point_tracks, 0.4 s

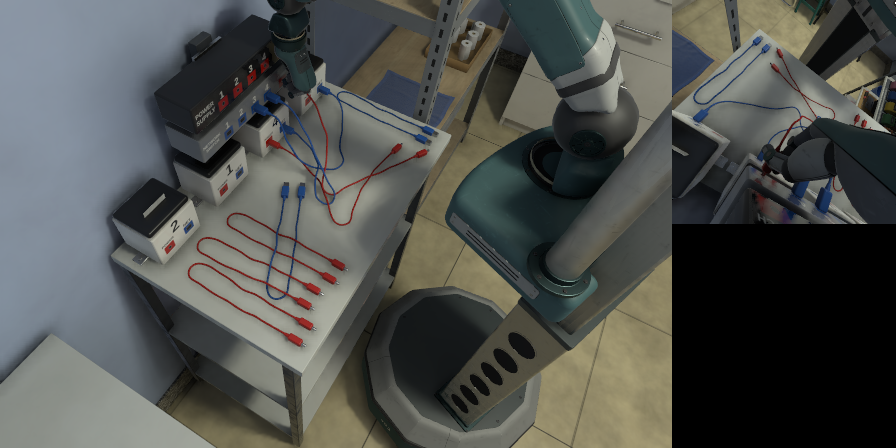R -110 -293 1014, -50 12 86, 59 77 23, 0, tips 47 54 113, 21 44 118, 5 40 64. Base. Camera 841, 5 -56 -82
0: (309.1, 63.3, 0.911)
1: (280.8, 82.5, 1.011)
2: (286.5, 90.3, 1.016)
3: (0.047, 0.054, 0.113)
4: (0.021, 0.044, 0.118)
5: (0.005, 0.040, 0.064)
base: (0.000, 0.000, 0.000)

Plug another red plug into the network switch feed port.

0: (306.6, 62.8, 0.913)
1: (278.4, 81.6, 1.013)
2: (284.1, 89.4, 1.018)
3: (0.035, 0.053, 0.117)
